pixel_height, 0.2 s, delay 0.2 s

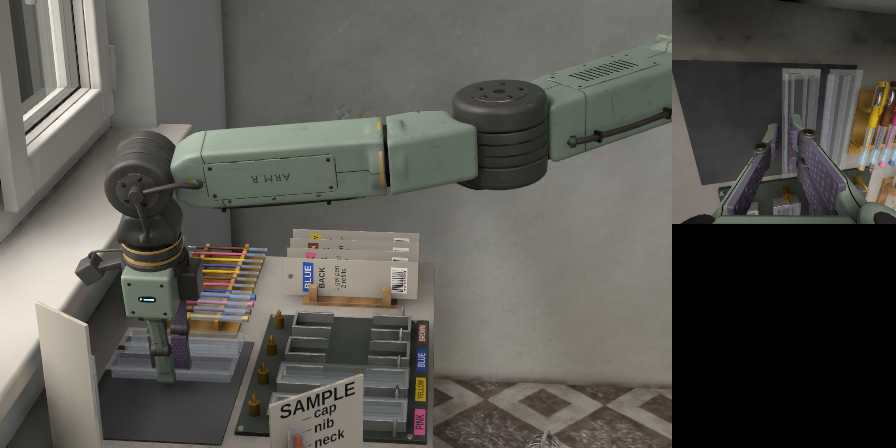R -191 609 1033, 1 99 17, 9 -17 98, 12. Base. Camera 633, 0 39 92, 100 0 0

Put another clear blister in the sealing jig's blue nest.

R167362024500501500495
